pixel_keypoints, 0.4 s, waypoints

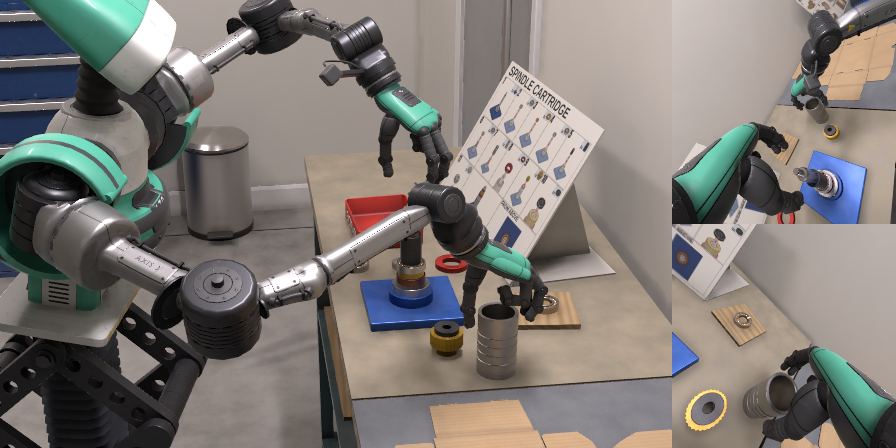R 234 130 1609, 2 91 41, 96 -14 25, 74, tips 15 2 124, 23 92 126, 6 92 126, -10 40 66, -21 40 59. L 116 -78 1734, 3 91 41, -83 -21 52, 64, tips 15 -7 124, 23 -86 125, 6 -86 125, -10 -41 66, -21 -39 59. Camera 875, -2 -91 -41

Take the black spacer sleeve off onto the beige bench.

R664520500632641500690627500t500500500i500500500m500500500r500500500l500500500 L574365513553465511594478514t500495500i500505500m500505500r500500499l500501500
